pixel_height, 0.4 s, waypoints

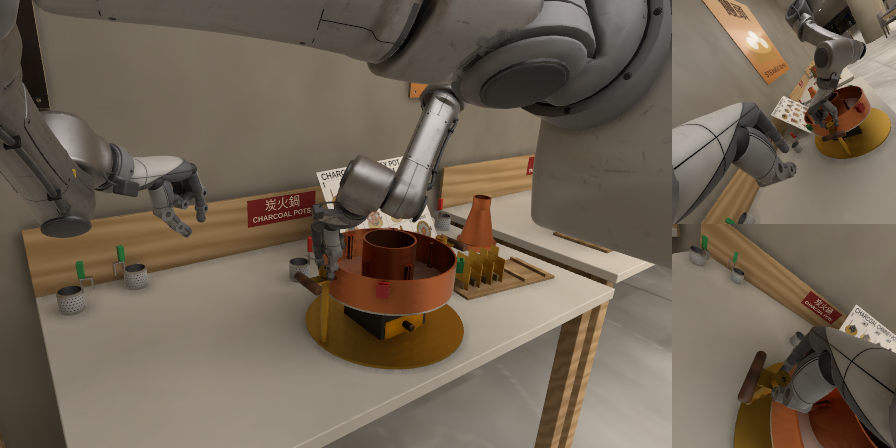R -7 405 856, 0 100 0, -45 0 90, 10, tips 16 32 134, 17 68 135, 7 48 68, -11 46 60. L -220 259 711, 21 91 37, -45 42 -78, 8, tips 16 -33 134, 17 -67 136, 7 -47 80, -11 -43 71. Base. Camera 577, 1 34 94, 100 -3 0

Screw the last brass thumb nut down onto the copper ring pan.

R325269172500519500490t505539482i506463482m500500500r500500500 L192220319500500500499t500500500i500500500m500500500r500500500 B500500500
